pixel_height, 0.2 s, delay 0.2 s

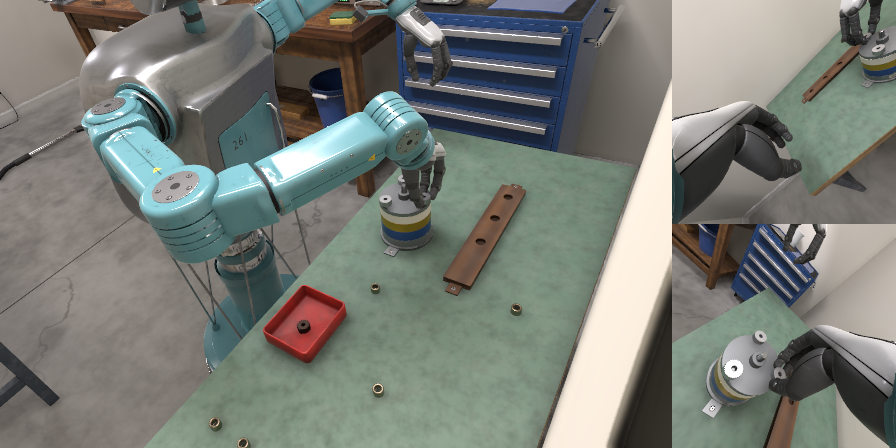R 82 503 630, 0 100 -1, 58 1 81, 15, tips 15 32 124, 24 62 125, 6 62 125. L 132 436 955, 0 100 0, -80 0 61, 30, tips 15 -24 125, 23 -70 126, 6 -69 125. Base. Camera 606, -9 65 75, 99 14 0

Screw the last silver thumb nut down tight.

R423195102500584500486t501512496i499494499m500494497 L424076170500500500501t500500500i500500500m500500500 B500500500
